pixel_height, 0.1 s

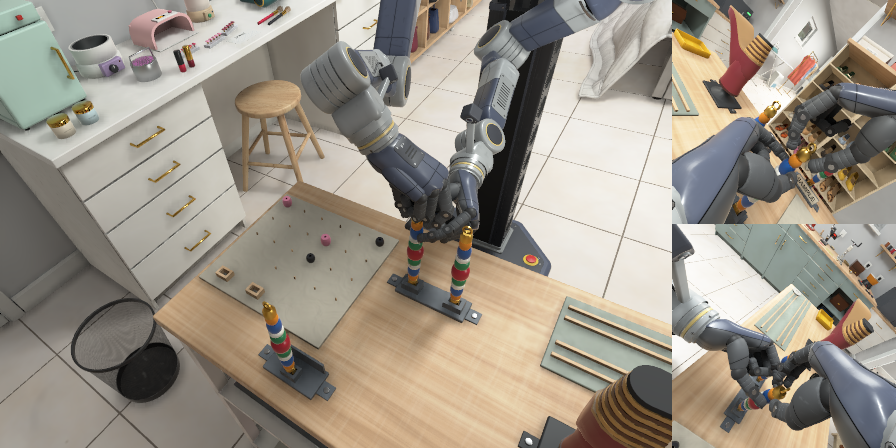R 81 459 465, 0 100 0, 88 0 -48, 23, tips 15 28 124, 23 66 125, 7 66 125, -10 40 66, -21 39 60. L 85 497 468, -89 17 -43, -44 0 90, 6, tips 15 -33 124, 15 -62 125, 7 -45 63, -10 -43 56, -22 -42 51. Base. Camera 652, -7 71 70, 100 9 0

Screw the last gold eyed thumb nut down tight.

R417213194500458500495t500504500i500498500m500497500r500500500l500500500 L418229155500500500494t501487496i502513496m500500500r500501500l500500500 B500500500
